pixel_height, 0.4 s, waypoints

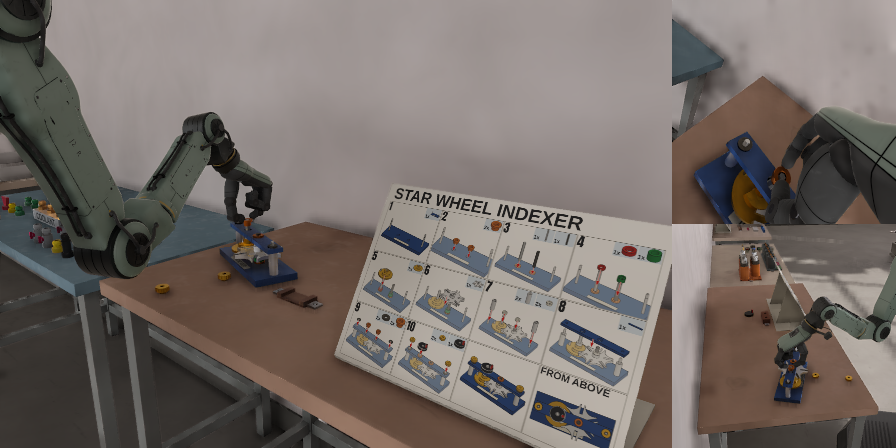R -215 340 1241, 0 100 0, 65 0 76, 9, tips 23 35 129, 25 73 131, 8 55 76, -13 51 67. Base. Camera 442, 0 27 96, 100 1 0

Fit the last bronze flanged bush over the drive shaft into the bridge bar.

R248226088500500500491t500510496i502490495m500500500r500500500 B500500500
